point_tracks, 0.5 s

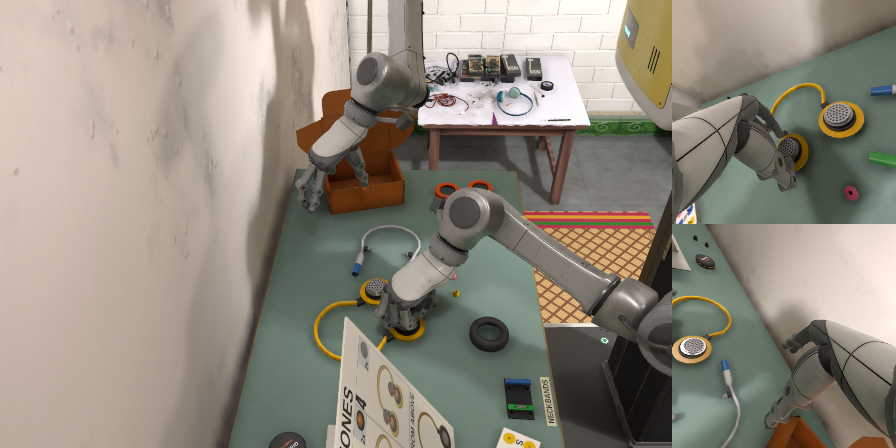R 4 -58 1199, 6 75 66, -89 35 -31, 104, tips 9 -10 133, 25 111 135, 7 112 135, -11 44 71. L 124 164 1095, 6 75 66, 88 -36 31, 23, tips 15 -24 123, 17 -78 124, 7 -47 74, -11 -45 65. Camera 887, -6 -74 -67
0: (333.1, 140.1, 1.120)
1: (365.3, 182.1, 1.219)
2: (307.8, 203.6, 1.180)
3: (0.009, -0.010, 0.133)
4: (0.025, 0.111, 0.135)
5: (0.007, 0.112, 0.135)
6: (-0.011, 0.044, 0.071)
10: (407.3, 269.4, 1.015)
11: (416.8, 312.6, 1.101)
12: (396.0, 322.5, 1.088)
13: (0.015, -0.024, 0.123)
14: (0.017, -0.078, 0.124)
15: (0.007, -0.047, 0.074)
16: (-0.011, -0.045, 0.065)

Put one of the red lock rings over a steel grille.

0: (333.1, 140.1, 1.120)
1: (365.3, 182.0, 1.219)
2: (307.8, 203.5, 1.180)
3: (0.009, -0.011, 0.133)
4: (0.026, 0.112, 0.135)
6: (-0.011, 0.044, 0.072)
10: (409.0, 223.6, 1.023)
11: (419.4, 271.6, 1.106)
12: (396.0, 277.5, 1.099)
13: (0.016, -0.023, 0.123)
14: (0.018, -0.078, 0.124)
15: (0.007, -0.047, 0.079)
16: (-0.011, -0.044, 0.070)
